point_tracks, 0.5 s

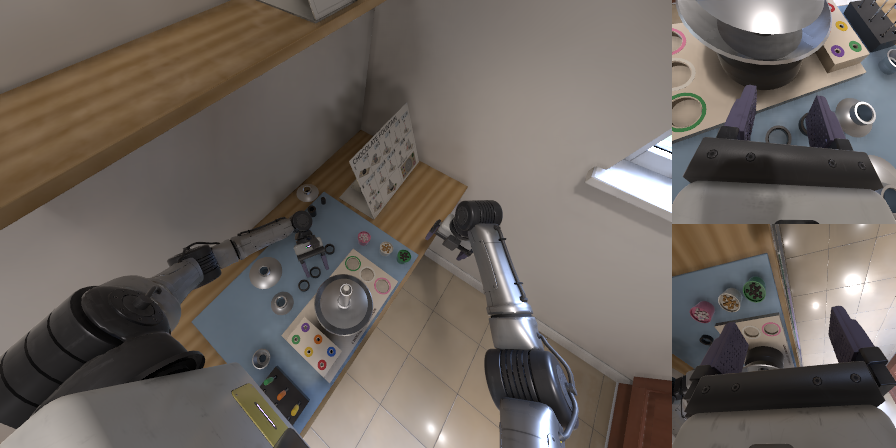R 335 61 683, 0 47 88, 77 57 -30, 94. L -66 157 774, 34 94 1, -92 34 -18, 58. Base. Camera 1662, 0 -47 -88
0: (465.0, 224.7, 0.577)
1: (428.2, 232.0, 0.700)
2: (462.4, 254.3, 0.666)
10: (303.9, 235.9, 0.773)
11: (305.1, 272.7, 0.767)
12: (326.3, 264.3, 0.781)
base: (0.000, 0.000, 0.000)

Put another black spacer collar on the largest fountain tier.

0: (465.1, 224.8, 0.577)
1: (428.2, 232.1, 0.700)
2: (462.4, 254.3, 0.666)
10: (304.8, 235.8, 0.815)
11: (303.1, 270.7, 0.809)
12: (323.8, 264.5, 0.820)
